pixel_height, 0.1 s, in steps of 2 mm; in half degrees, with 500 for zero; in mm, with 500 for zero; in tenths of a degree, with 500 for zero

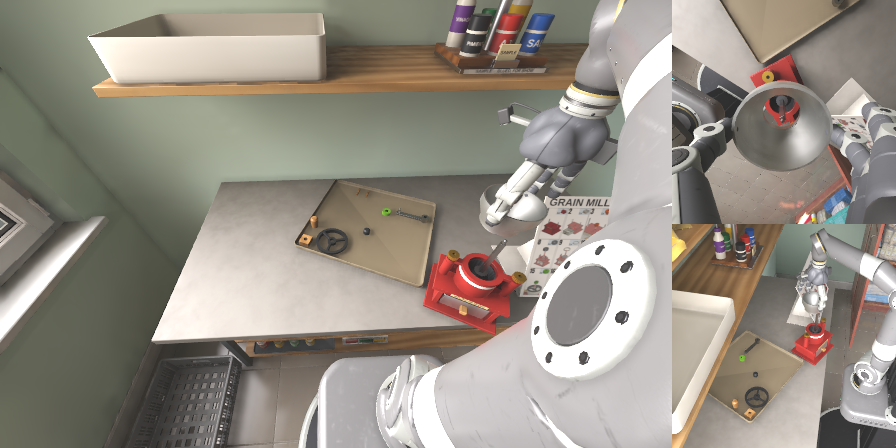R 351 316 352, 2 100 1, 82 -2 57, 104, tips 0 -67 176, 30 96 176, 0 61 178, -30 97 176. Base. Camera 1504, 0 73 68, 100 0 0

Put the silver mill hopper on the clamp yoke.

R522217581499501501485t500516501i500500500m500476499r500500500
